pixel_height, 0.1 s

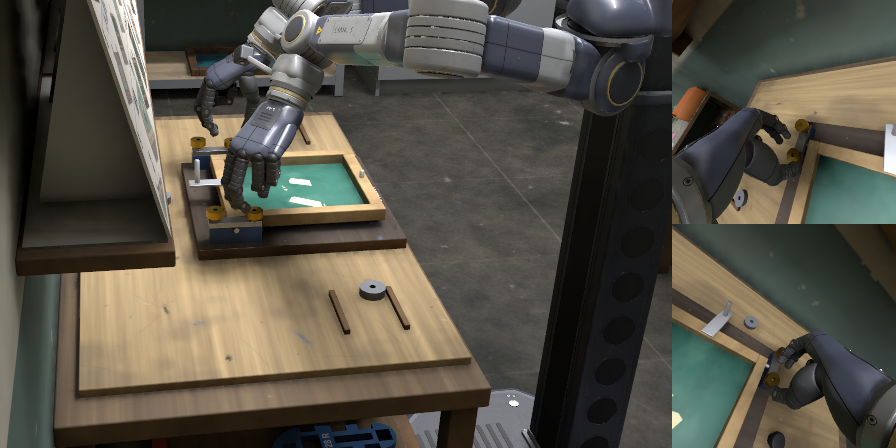R -145 624 1555, 0 100 1, -99 0 -16, 36, tips 15 21 125, 23 72 125, 6 72 125, -10 40 66, -21 39 59. L -88 626 1299, 0 100 1, 55 0 83, 37, tips 16 -21 124, 24 -73 125, 6 -72 125, -10 -41 66, -21 -39 58. Base. Camera 727, 2 46 89, 100 -5 0

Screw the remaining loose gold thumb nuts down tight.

R222119114500465500500t500500500i500500500m500501500r500500500l500500500 L238186116500475500500t500500500i500500500m500499500l500500501 B500500500
